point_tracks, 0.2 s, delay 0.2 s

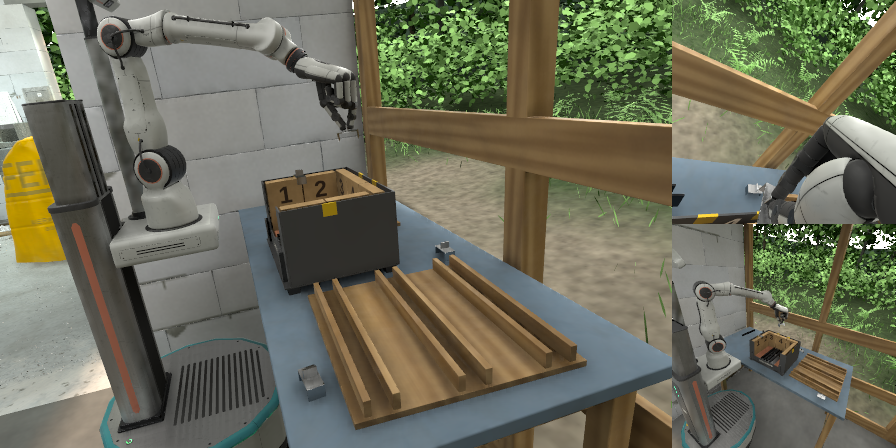R 28 -275 1124, 27 92 28, 93 -16 -34, 0, tips 21 56 175, 24 74 178, 9 64 89, -14 61 80, -31 59 72. Base. Camera 475, -11 -94 -32
0: (333.4, 77.1, 1.090)
1: (341.7, 122.9, 1.127)
2: (348.5, 121.1, 1.120)
3: (0.021, 0.056, 0.175)
4: (0.024, 0.074, 0.178)
5: (0.009, 0.064, 0.089)
6: (-0.014, 0.061, 0.080)
7: (-0.031, 0.059, 0.072)
base: (0.000, 0.000, 0.000)

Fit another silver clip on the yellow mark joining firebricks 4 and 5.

0: (337.4, 90.6, 1.060)
1: (347.2, 136.8, 1.100)
2: (354.3, 134.6, 1.096)
3: (0.026, 0.086, 0.162)
4: (0.029, 0.043, 0.162)
7: (-0.031, 0.059, 0.073)
